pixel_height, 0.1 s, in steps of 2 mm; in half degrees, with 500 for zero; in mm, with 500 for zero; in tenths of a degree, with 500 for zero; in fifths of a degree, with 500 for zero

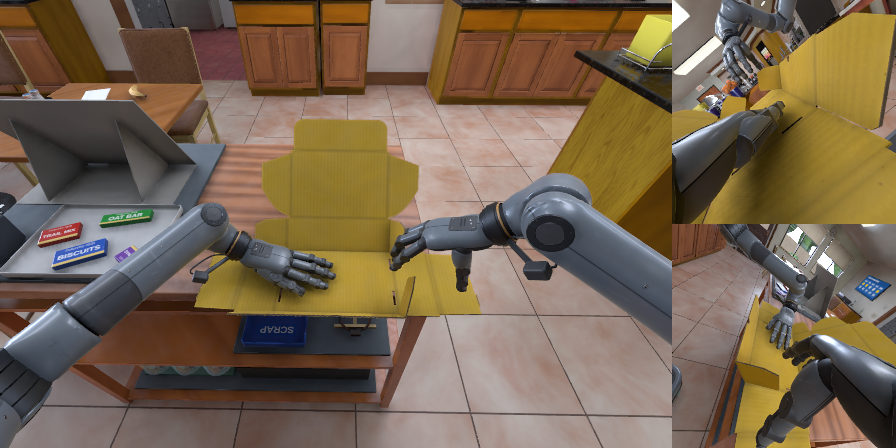R 164 445 323, -10 100 0, -92 -9 39, 96, tips 17 -13 122, 29 106 123, 6 107 125, -18 107 121. L -105 587 383, 30 95 -5, -94 31 12, 28, tips 58 -103 74, 33 -142 98, 6 -153 102, -22 -144 97. Base. Head 0 45. Camera 1398, 0 71 71, 100 0 0

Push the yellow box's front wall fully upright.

R396266481497515496500t500500500i500500500m500500500r500500500 L288290401500500505485i500500498m500513512r500501501
